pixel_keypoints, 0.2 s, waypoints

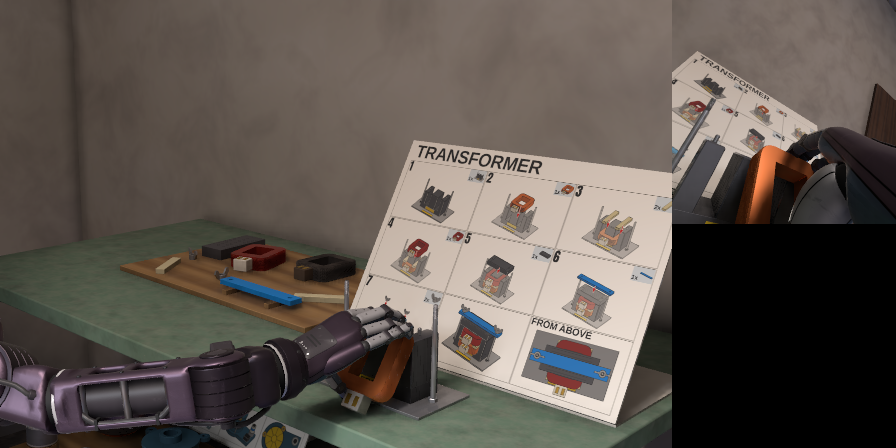R 38 152 1130, 58 39 71, 61 -79 -6, 81, tips 6 -11 102, 18 86 103, 4 91 103, -12 87 101, -24 97 79. Base. Camera 454, 1 -98 -22

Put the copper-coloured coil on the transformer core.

R469634498507732498555639498t499533502i499486502m500489501r503489501l500501499 B500500500
